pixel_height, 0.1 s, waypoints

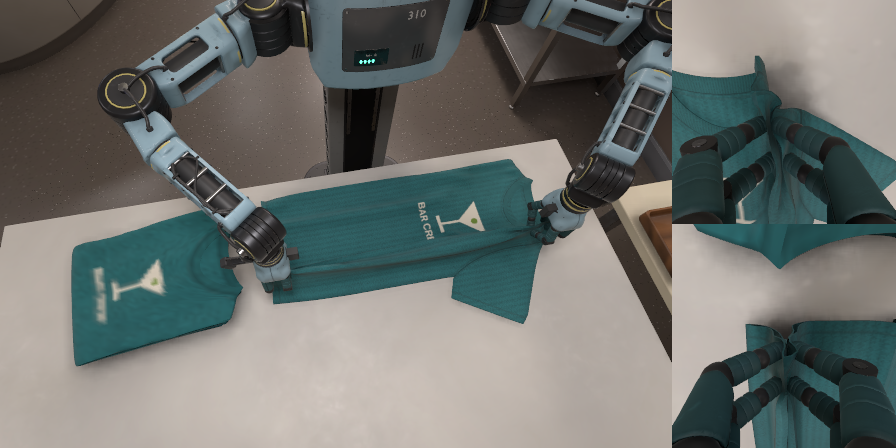R -127 788 240, 0 100 0, -17 0 99, 1, tips 18 -6 127, 19 11 128, -19 10 127, -19 -8 127. L 455 787 343, 0 100 0, 17 0 -99, 0, tips 19 -4 128, 19 -20 130, -19 -12 127, -19 6 126. Base. Camera 852, -1 91 41, 100 1 0

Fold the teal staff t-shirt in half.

R274261087500500500499t500519488i500470481m500472482r500527482 L542215087500499501499t500479485i500537480m500528484r500476484 B500500500
